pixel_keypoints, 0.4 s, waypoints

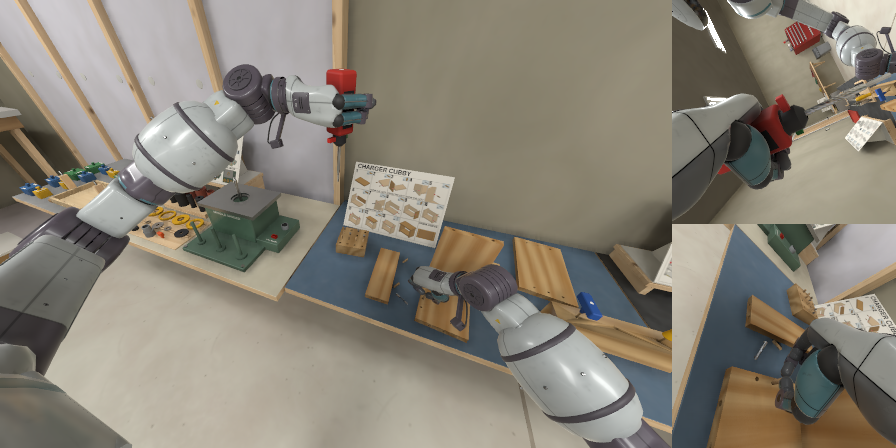R 291 226 728, 22 59 78, -66 -50 56, 0, tips 24 46 134, 28 68 136, 9 56 79. L 74 -237 457, 92 -21 33, -39 -48 79, 0, tips 13 -55 141, 27 -38 131, 8 -43 97. Base. Head 22 38. Camera 1447, 0 -79 -62

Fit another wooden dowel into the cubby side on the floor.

R591581507591605506585599506t501509496i502491495m500500500 L480328497533324499538325499t505479491i499504497m501504496 B500500500
